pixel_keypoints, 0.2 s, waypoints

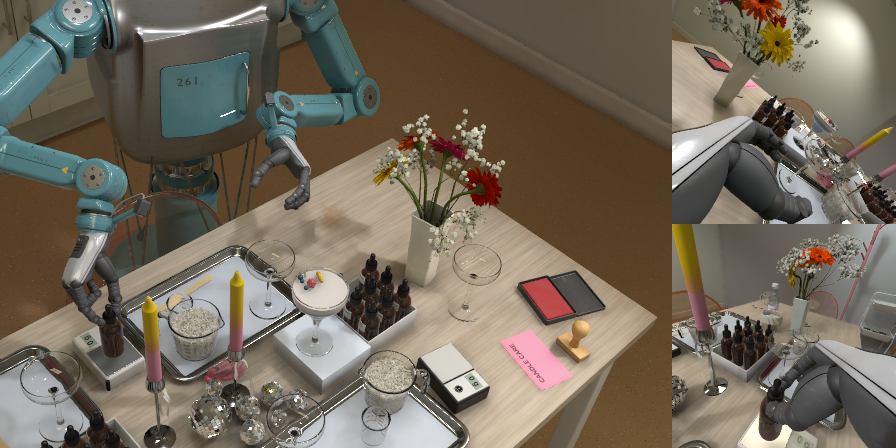R -380 149 1435, 33 88 34, -62 48 -62, 7, tips 16 32 124, 16 63 125, 7 44 63. L -123 -64 1698, -47 68 -57, -87 -48 14, 62, tips 15 -8 124, 21 -85 125, 4 -85 125. Camera 1987, 9 -74 -67

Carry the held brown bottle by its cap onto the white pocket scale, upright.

R241545506277633504267642507t502517494i502483494m500500500 L466393500418435500456466500t500500500i500500500m500500500
